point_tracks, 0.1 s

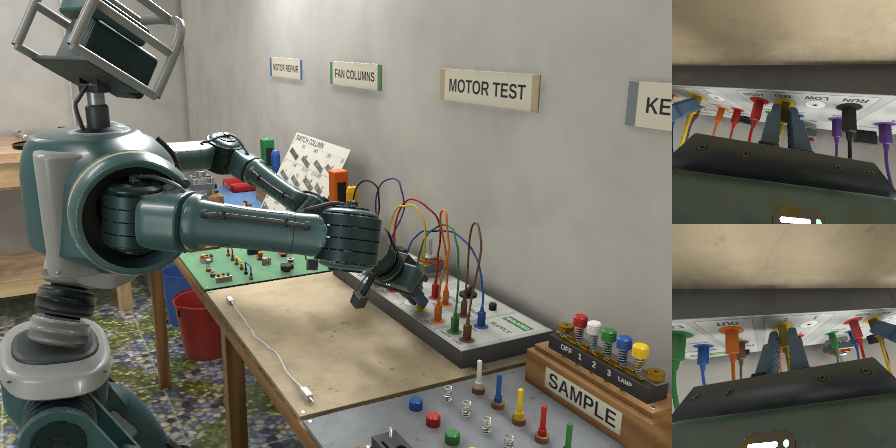R 165 153 1385, 52 55 65, -69 -18 70, 13. L 98 115 1528, 71 67 22, -6 -26 96, 11. Base. Camera 572, -1 -96 -26
0: (389.0, 268.7, 1.306)
1: (423.3, 301.0, 1.373)
2: (410.5, 296.8, 1.396)
10: (340.7, 239.1, 1.501)
11: (378.2, 272.3, 1.543)
12: (379.8, 277.1, 1.513)
base: (0.000, 0.000, 0.000)

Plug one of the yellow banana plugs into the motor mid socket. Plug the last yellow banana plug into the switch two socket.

0: (388.9, 268.9, 1.306)
1: (424.9, 301.6, 1.370)
2: (408.9, 296.3, 1.399)
10: (340.2, 238.8, 1.501)
11: (377.5, 271.2, 1.548)
12: (379.7, 277.6, 1.507)
